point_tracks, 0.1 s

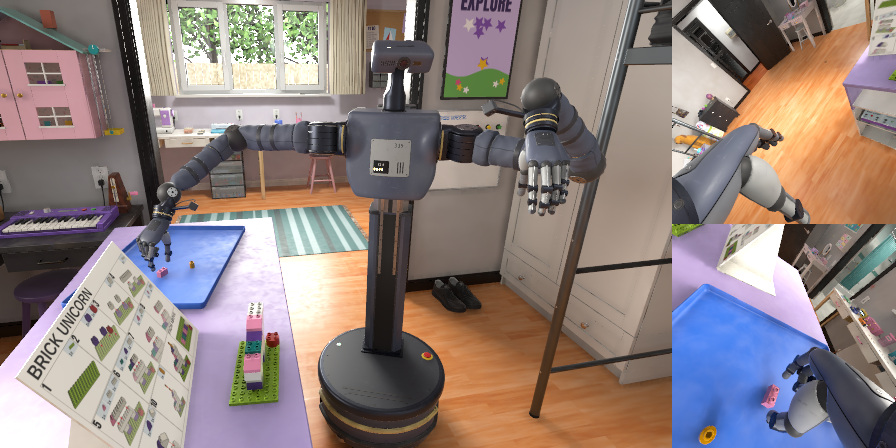R -552 122 1238, 0 93 36, -30 35 -89, 33, tips 15 14 124, 15 79 125, 6 44 74, -10 40 66, -21 39 60. L 392 -51 802, 0 93 36, 20 -36 91, 96, tips 15 12 123, 21 -106 124, 4 -106 125, -13 -107 122, -28 -104 102. Base. Camera 614, 0 -93 -36
0: (152.9, 226.3, 1.194)
1: (165.1, 258.1, 1.261)
2: (153.4, 265.4, 1.215)
3: (0.015, 0.014, 0.124)
4: (0.015, 0.079, 0.125)
5: (0.006, 0.044, 0.074)
6: (-0.010, 0.040, 0.066)
7: (-0.021, 0.039, 0.060)
10: (538.7, 138.5, 0.759)
11: (520.7, 190.0, 0.855)
12: (534.9, 207.0, 0.749)
13: (0.015, 0.012, 0.123)
14: (0.021, -0.106, 0.124)
15: (0.004, -0.106, 0.125)
16: (-0.013, -0.107, 0.122)
17: (-0.028, -0.104, 0.102)
base: (0.000, 0.000, 0.000)

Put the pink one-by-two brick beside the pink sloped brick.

0: (153.7, 228.7, 1.198)
1: (165.3, 260.7, 1.263)
2: (154.7, 267.4, 1.220)
3: (0.015, 0.019, 0.124)
4: (0.015, 0.075, 0.125)
6: (-0.010, 0.040, 0.067)
10: (538.8, 138.6, 0.759)
11: (520.8, 190.1, 0.855)
12: (535.0, 207.1, 0.749)
